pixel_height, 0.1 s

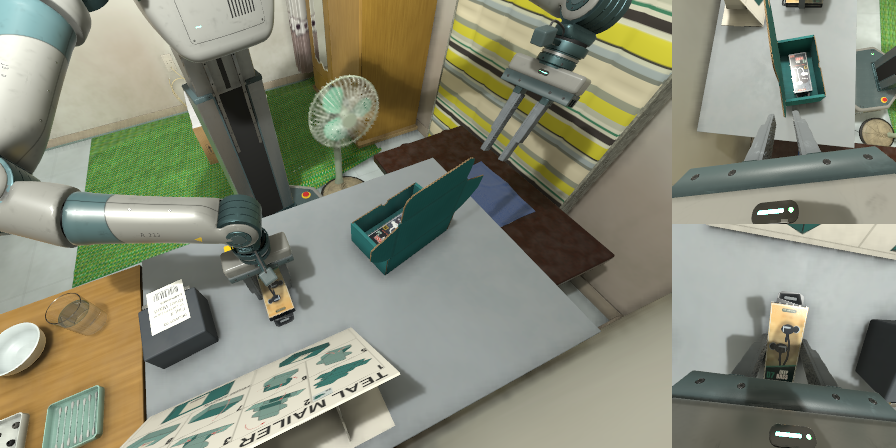R -184 645 304, 0 100 0, -92 0 -39, 58. L 312 428 502, -35 90 -26, -59 0 81, 32. Base. Camera 661, -5 80 60, 100 6 0

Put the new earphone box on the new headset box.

R271285028500500500495 L496149233500500500500 B500500500
